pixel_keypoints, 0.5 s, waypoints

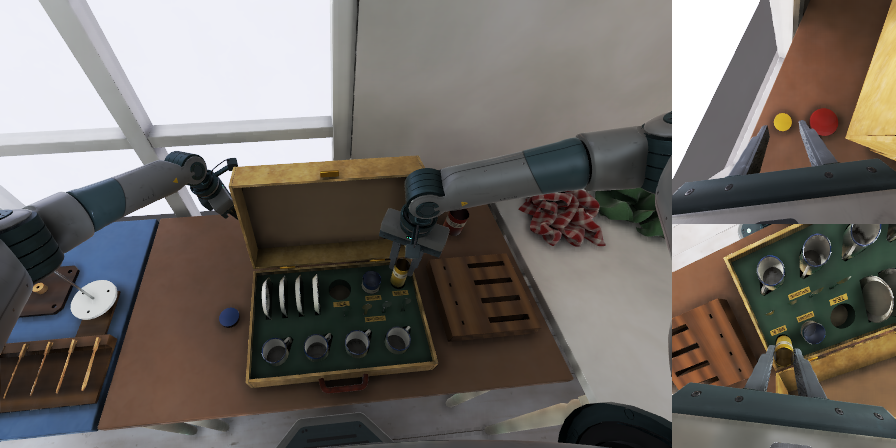R 159 101 770, 0 60 80, -91 -33 25, 34. L -263 -21 945, 29 40 87, 58 65 -49, 56. Base. Head -5 53. Camera 802, 0 -60 -80

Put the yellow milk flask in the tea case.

R574519500574566502556556499 L387460502417501502406477502 B500500500
